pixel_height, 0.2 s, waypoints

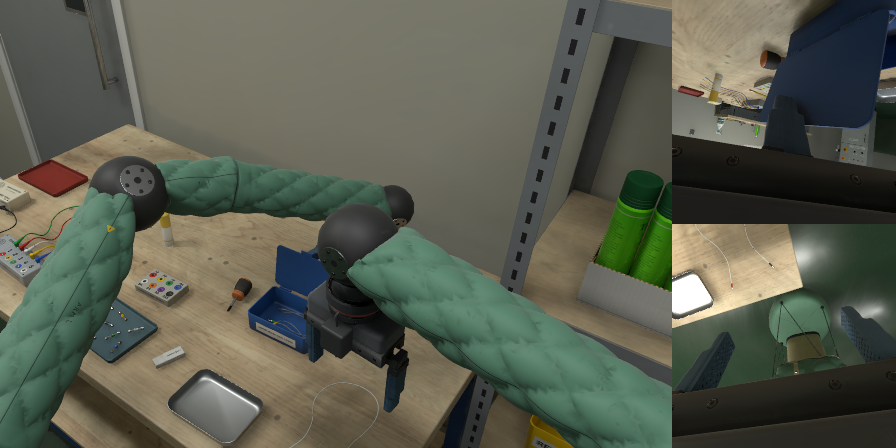R 31 595 492, 0 100 0, 77 0 -63, 110. L -37 799 975, -76 65 4, -5 0 -100, 0. Camera 940, 1 59 81, 100 -2 0

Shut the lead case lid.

R351374345500500500500 L300265145500500500500
